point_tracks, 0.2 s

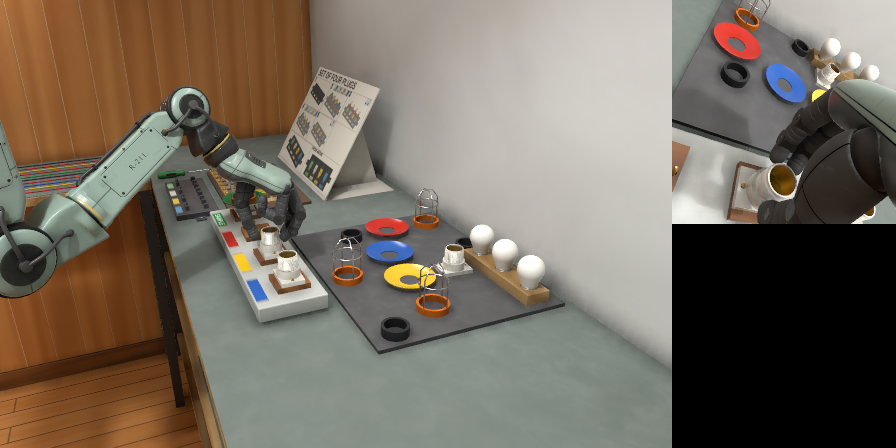R -121 12 1061, 3 92 40, 100 -5 4, 36, tips 19 27 149, 30 83 150, 8 83 149, -13 51 68. Base. Camera 512, -3 -92 -39
0: (264.2, 167.3, 1.013)
1: (253.7, 230.3, 1.060)
2: (284.4, 228.8, 1.062)
3: (0.019, 0.027, 0.149)
4: (0.030, 0.083, 0.150)
5: (0.008, 0.083, 0.149)
6: (-0.013, 0.051, 0.068)
base: (0.000, 0.000, 0.000)

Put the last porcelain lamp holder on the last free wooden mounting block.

0: (264.2, 167.5, 1.013)
1: (252.1, 230.5, 1.060)
2: (285.9, 228.9, 1.062)
3: (0.019, 0.026, 0.149)
4: (0.030, 0.086, 0.150)
5: (0.008, 0.085, 0.149)
6: (-0.013, 0.050, 0.076)
